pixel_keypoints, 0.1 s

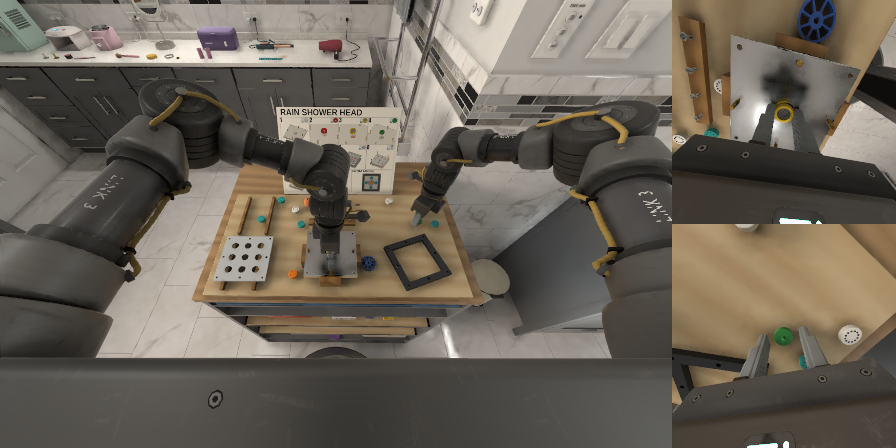R 287 -19 772, 0 58 81, 71 -57 41, 42. L -14 72 649, 0 58 81, -1 81 -58, 25. Base. Head 0 54. Camera 647, 0 -58 -81

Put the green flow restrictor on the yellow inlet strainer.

R594456502577499502586484502 L493501503494545507494528499 B500500500
